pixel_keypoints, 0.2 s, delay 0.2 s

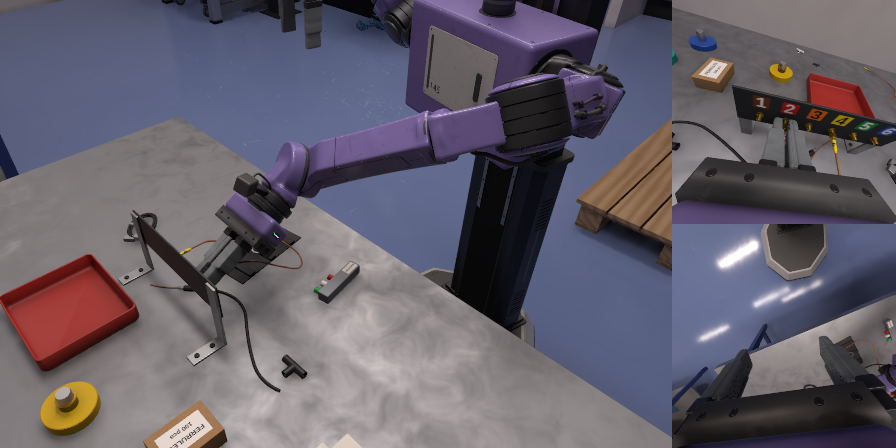R -68 -364 994, 1 78 63, 49 54 -68, 94. L -190 74 773, -64 76 -13, -69 -50 52, 8. Base. Camera 623, -1 -78 -63

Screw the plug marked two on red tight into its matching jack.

R460125500451201500477228500 L406482562371577503372570500 B500500500
